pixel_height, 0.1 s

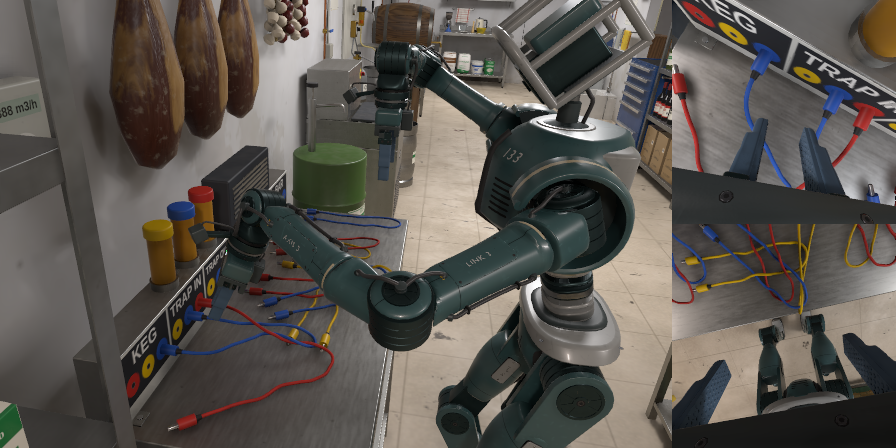R 113 327 1014, 0 100 0, 19 0 98, 110. L -197 525 782, -41 91 -4, -9 0 100, 32. Base. Camera 647, 1 42 91, 100 -3 0

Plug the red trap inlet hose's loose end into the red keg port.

R386164320 L208324117500482500500 B500500500
